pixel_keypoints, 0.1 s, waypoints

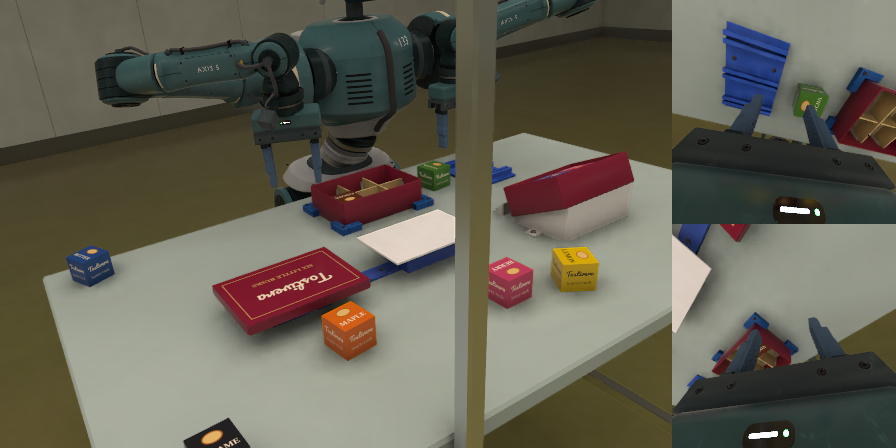R -70 -82 1008, 11 87 47, -99 11 4, 66. L 253 -183 1233, 8 90 42, -82 31 -49, 58. Base. Camera 469, -8 -90 -42

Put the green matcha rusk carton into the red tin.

R436325481472421490422434471 L598299492586391491611378493 B501499500
